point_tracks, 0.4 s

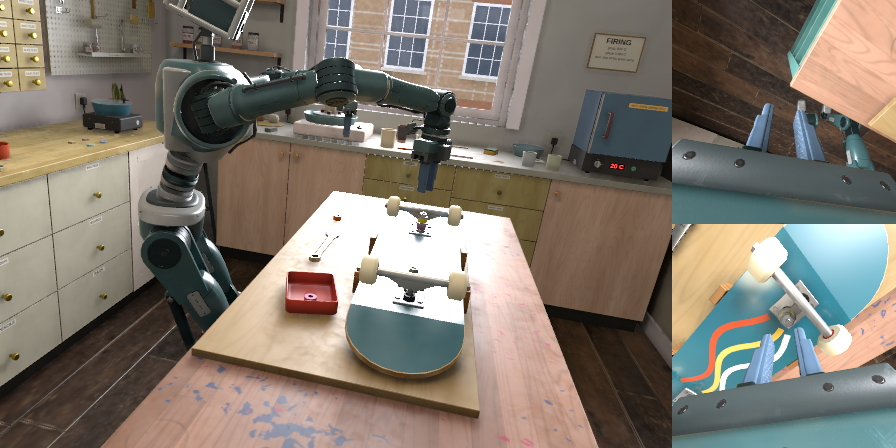R 227 -94 1274, -11 94 33, 66 -18 73, 26. L 38 -331 1828, -11 94 32, 5 33 -94, 26. Base. Camera 492, 10 -94 -32
0: (432.8, 138.8, 1.235)
1: (419.8, 186.9, 1.257)
2: (429.3, 184.7, 1.291)
10: (349.3, 98.4, 1.789)
11: (345.8, 133.0, 1.806)
12: (344.9, 131.0, 1.849)
base: (0.000, 0.000, 0.000)

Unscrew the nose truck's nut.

0: (432.0, 150.1, 1.248)
1: (416.3, 196.3, 1.278)
2: (431.6, 196.3, 1.295)
10: (349.2, 98.4, 1.789)
11: (345.8, 133.0, 1.806)
12: (344.9, 131.0, 1.849)
